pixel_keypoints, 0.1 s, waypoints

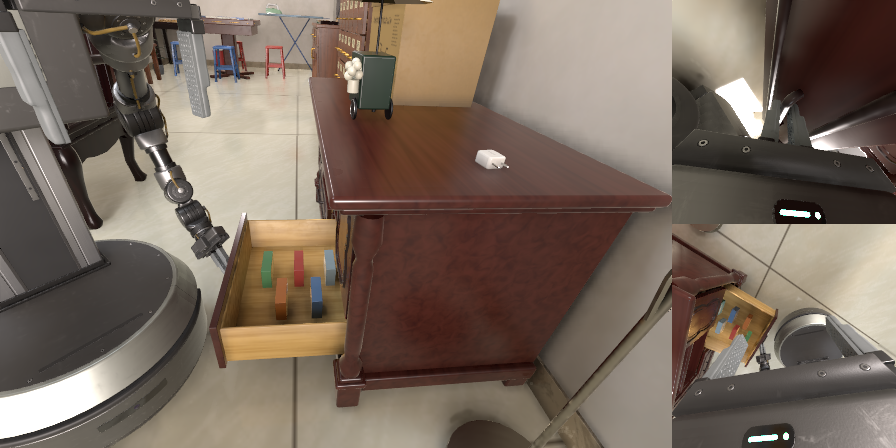R -177 -99 278, -5 84 55, -63 40 -67, 110. L -336 135 962, 59 80 -12, 75 -60 -29, 12. Camera 720, 5 -84 -55

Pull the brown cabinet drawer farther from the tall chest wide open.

R250102500 L368516497390560498386566495
